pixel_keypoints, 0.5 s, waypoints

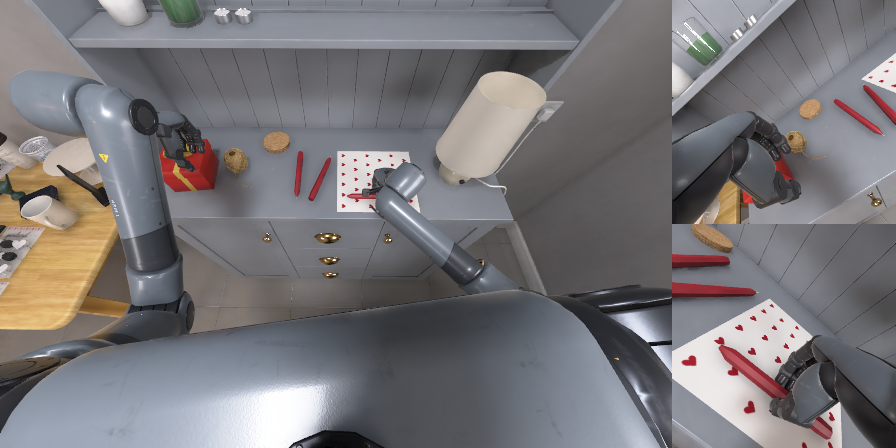R 138 -98 735, 0 47 88, -6 -88 47, 18, tips 17 27 124, 25 62 124, 6 61 125, -14 60 121. L -326 -153 508, 0 47 88, 0 88 -47, 37, tips 17 -20 124, 26 -74 125, 6 -74 125, -15 -74 121. Base. Camera 1504, 0 -47 -88

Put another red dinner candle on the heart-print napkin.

R548417500542463496540445503t500495500i501507500m500507500r499509500 L319325500353414497360382503t500500500i500500500m500500500r500500500 B500500500
